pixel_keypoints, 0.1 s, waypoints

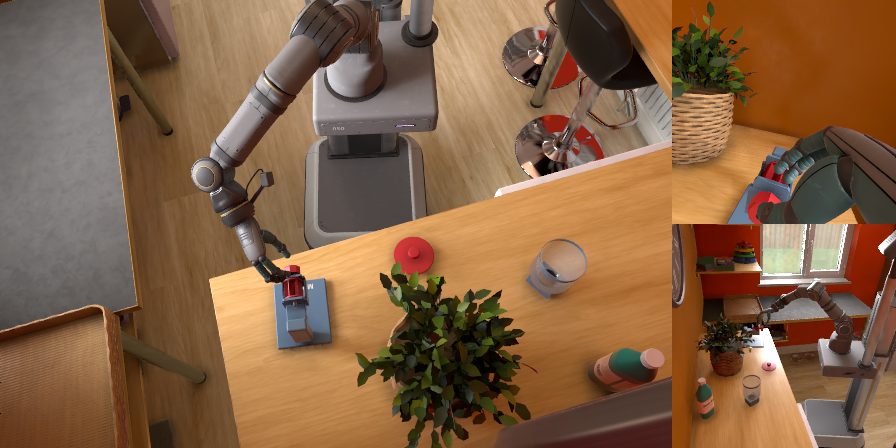R -98 75 1038, 64 46 62, -3 82 -57, 30, tips 12 19 104, 18 62 105, 3 63 106. Camera 1124, -8 -40 -91

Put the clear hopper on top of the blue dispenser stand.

R411454461456475478455525464t501485500i500514500m500512499
